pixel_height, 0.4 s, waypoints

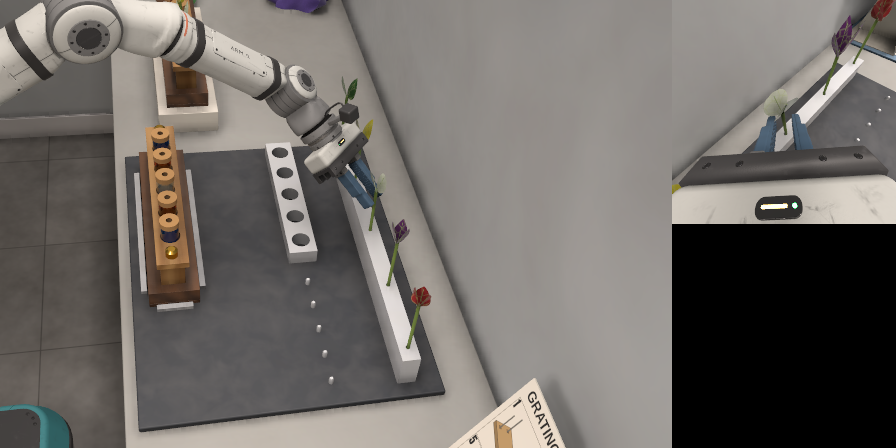R 152 1002 1082, 66 64 -38, -51 2 -86, 22. Base. Camera 1154, 7 70 71, 100 -9 0

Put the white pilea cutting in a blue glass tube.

R371196152500500500478
